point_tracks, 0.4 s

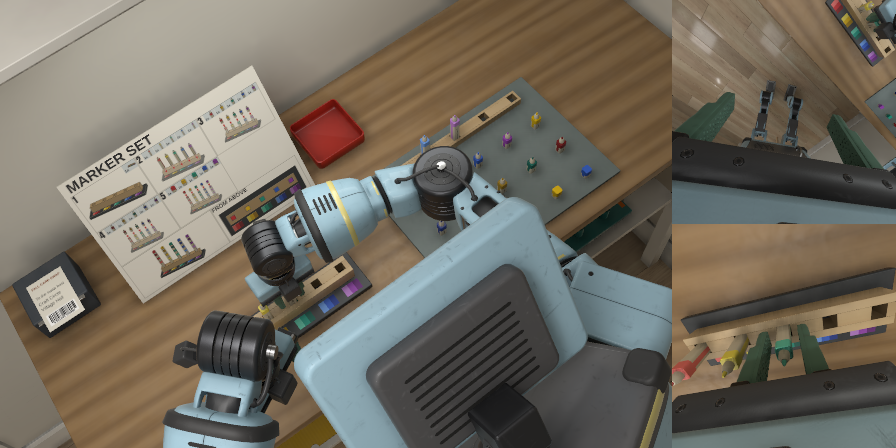R -86 133 1548, 13 45 88, 82 -55 16, 32. L -83 228 1095, 13 45 88, 44 -82 36, 110. Base. Camera 1481, -13 -46 -88
0: (276.3, 268.8, 1.441)
1: (277.0, 302.6, 1.543)
2: (300.3, 286.7, 1.552)
10: (252.8, 368.7, 0.990)
11: (294.6, 352.5, 1.119)
12: (248.9, 441.3, 1.072)
base: (0.000, 0.000, 0.000)

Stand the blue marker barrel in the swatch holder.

0: (274.5, 258.3, 1.412)
1: (275.3, 293.5, 1.514)
2: (299.0, 277.4, 1.523)
10: (252.7, 368.6, 0.990)
11: (294.5, 352.5, 1.119)
12: (248.9, 441.2, 1.072)
